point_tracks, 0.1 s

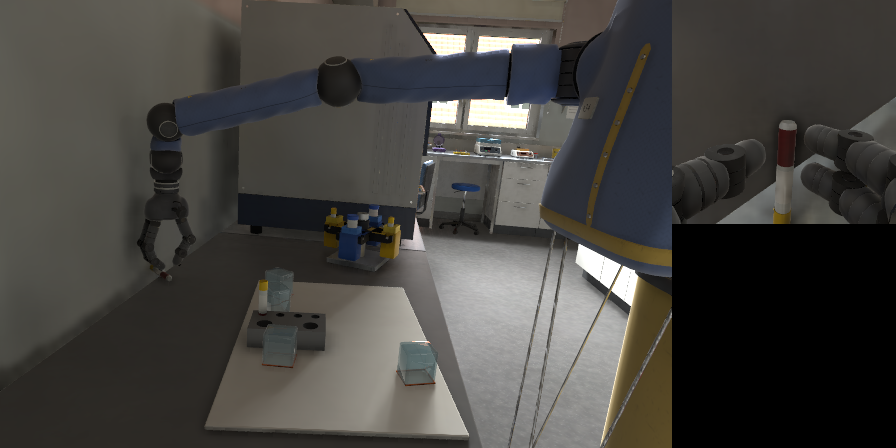R -437 92 1229, -7 97 23, -73 11 -67, 26, tips 0 -25 177, 15 24 178, -15 24 178. Base. Camera 463, 7 -97 -24
0: (166.1, 213.4, 1.201)
1: (175.4, 257.0, 1.244)
2: (158.0, 259.9, 1.213)
3: (0.000, -0.025, 0.177)
4: (0.015, 0.024, 0.178)
5: (-0.015, 0.024, 0.178)
base: (0.000, 0.000, 0.000)

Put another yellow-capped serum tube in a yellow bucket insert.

0: (165.6, 214.0, 1.202)
1: (174.7, 257.4, 1.246)
2: (157.4, 260.3, 1.215)
3: (0.000, -0.025, 0.176)
4: (0.015, 0.023, 0.178)
